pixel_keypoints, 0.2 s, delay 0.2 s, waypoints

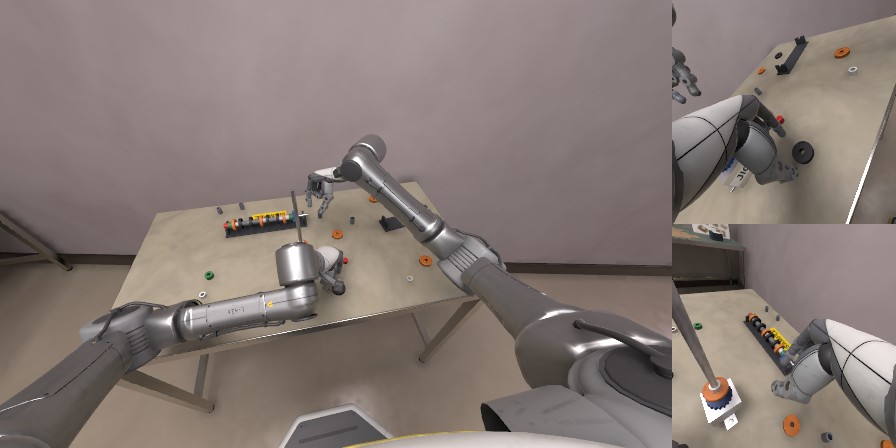R -62 -53 718, -25 83 50, -71 -51 48, 15, tips 15 28 134, 16 74 135, 7 47 80, -11 44 71. L -5 156 676, 8 72 69, -38 66 -64, 32, tips 13 -18 134, 16 -84 136, 7 -47 80, -11 -43 72. Base. Camera 1403, 0 -70 -72

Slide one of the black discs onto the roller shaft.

R488425599485476610481468606t500501500i500499501m500500500r500500499 L493541499494594495502568503t500500500i500501500m500500500r500500500 B500501500
